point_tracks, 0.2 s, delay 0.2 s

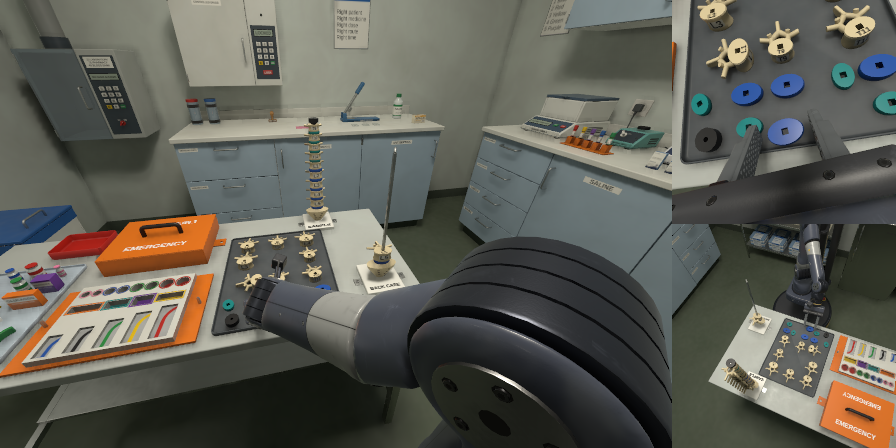R -143 197 609, -19 32 93, 95 -16 25, 53. Base. Head -12 32. Camera 540, 0 -85 -53
0: (272.9, 304.4, 0.498)
1: (259.1, 309.7, 0.600)
2: (290.2, 302.2, 0.618)
base: (0.000, 0.000, 0.000)
head: (-0.217, 0.559)

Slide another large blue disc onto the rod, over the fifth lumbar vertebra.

0: (271.7, 305.0, 0.497)
1: (257.8, 310.3, 0.599)
2: (288.9, 302.6, 0.618)
